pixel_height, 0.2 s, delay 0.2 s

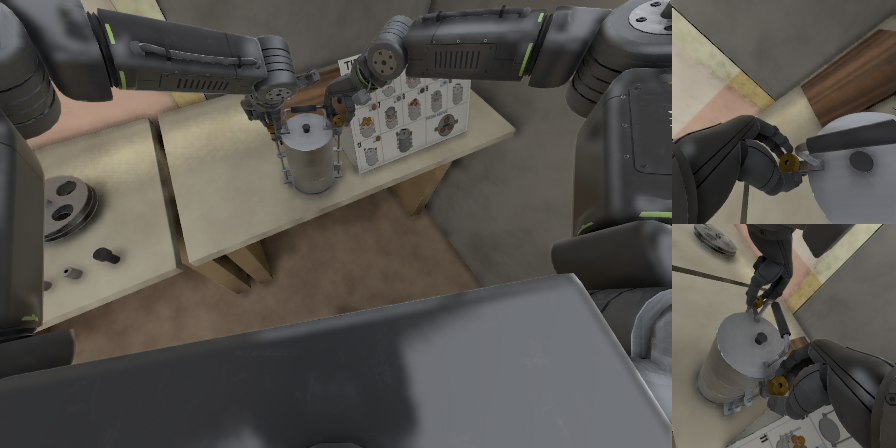R 8 408 488, 0 100 0, -80 0 60, 23, tips 12 21 104, 20 57 105, 5 56 105, -8 34 48, -18 35 43. L -149 407 465, 0 100 0, 63 0 -78, 25, tips 14 -20 105, 21 -57 105, 5 -58 106, -8 -35 48, -18 -35 43. Base. Camera 616, 0 89 45, 100 0 0

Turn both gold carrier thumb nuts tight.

R338118209500498500499t500502500i500500500m500499500r500500504l501499504 L271125209500498500499t499497500i499501500m501503499r500501505l500502505 B500500500
